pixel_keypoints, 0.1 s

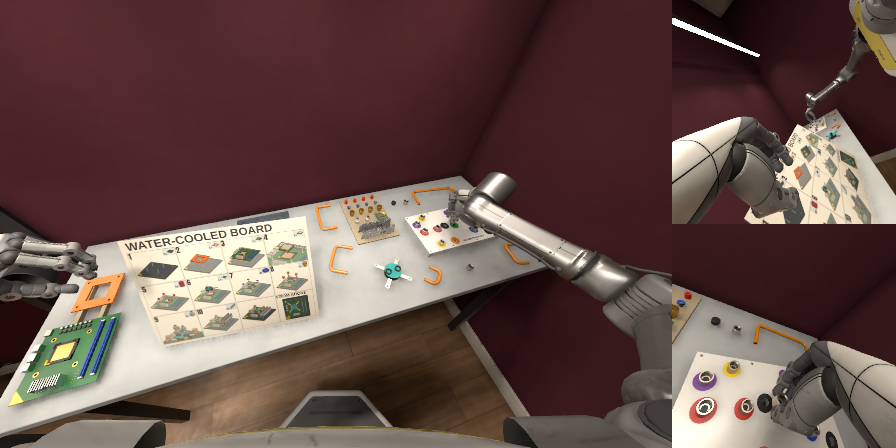R 416 -25 801, 0 68 73, 24 -71 67, 11, tips 16 35 134, 26 62 136, 6 62 135, -11 46 61. L -449 96 387, 43 42 80, -71 70 2, 29, tips 15 -28 134, 26 -73 135, 7 -74 135, -11 -44 71. Base. Camera 1459, 0 -68 -73

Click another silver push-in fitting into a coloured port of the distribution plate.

R635446521620489524620483515t500512497i499494498m500495498r500501500 L128551501231597500252565500t500500500i500500500m500500500r500500500 B500500500
